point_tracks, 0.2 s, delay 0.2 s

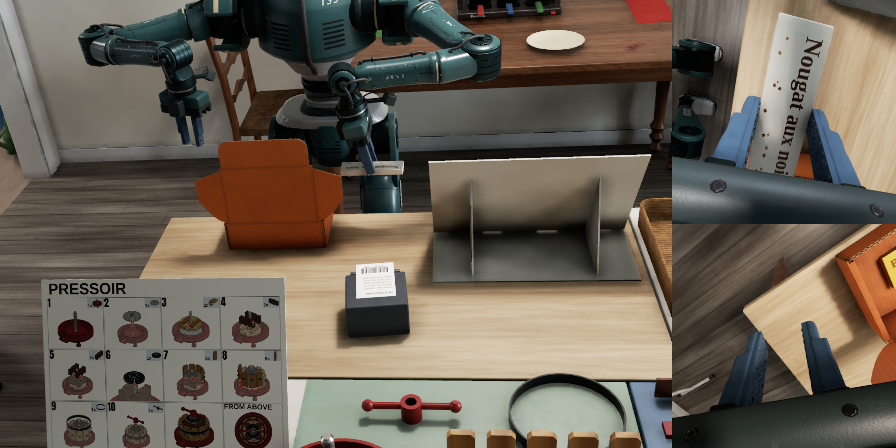R -339 -200 1928, 9 84 53, 89 17 -42, 30. L 78 -136 1829, 31 82 48, -12 53 -84, 39. Base. Camera 1021, -9 -85 -52
0: (182.0, 91.3, 1.865)
1: (183.2, 137.3, 1.939)
2: (200.3, 139.8, 1.917)
10: (353.7, 115.2, 1.772)
11: (368.7, 168.8, 1.804)
12: (370.9, 156.5, 1.854)
base: (0.000, 0.000, 0.000)

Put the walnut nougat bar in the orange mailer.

0: (182.2, 91.2, 1.865)
1: (183.3, 137.1, 1.939)
2: (200.5, 139.7, 1.917)
10: (353.9, 115.0, 1.772)
11: (369.1, 167.7, 1.808)
12: (371.0, 157.3, 1.849)
base: (0.009, -0.021, 0.041)
